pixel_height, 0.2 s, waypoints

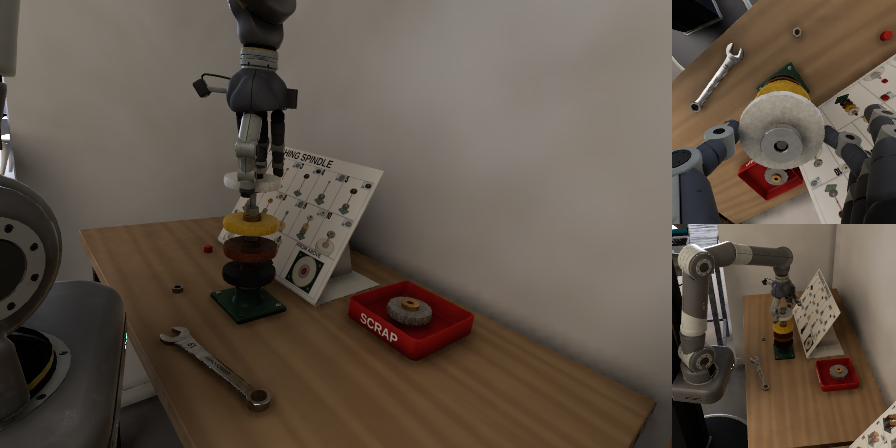R -130 127 672, 0 100 0, -2 0 100, 90, tips 0 -60 176, 30 99 175, 0 53 178, -30 103 173. Camera 374, 3 28 96, 99 -11 0

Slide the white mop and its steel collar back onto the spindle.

R253184231500500500485t500514500i500500500m500480498r500505497
